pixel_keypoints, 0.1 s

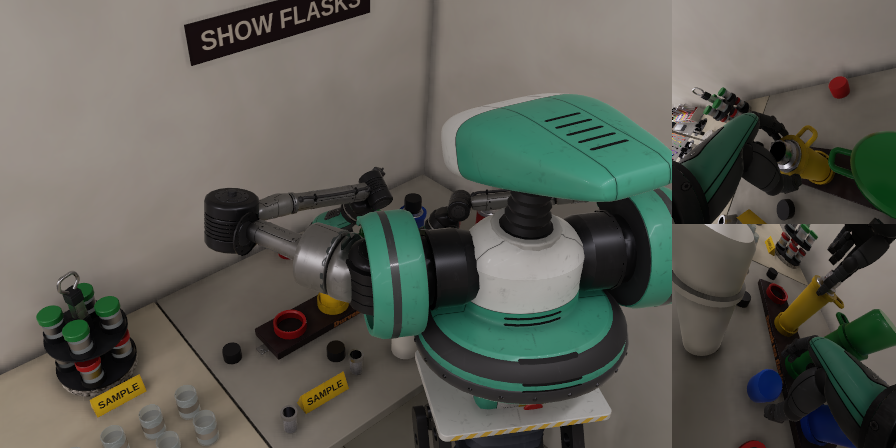R 174 126 1538, 4 80 59, -100 2 4, 78, tips 15 0 124, 23 94 125, 7 93 125, -10 41 65, -22 39 59. L -11 62 1476, 2 80 61, 96 15 -23, 61, tips 15 -9 124, 24 -86 126, 6 -85 125, -10 -43 56, -22 -42 51. Base. Camera 1116, -3 -80 -60

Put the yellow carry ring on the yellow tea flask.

R574522502591581503553582502t500501500i500498500m500499500r500500500l500500499 L492476501508543502480537500t500497500i500501500m500502500r500500500l501500501 B500500500
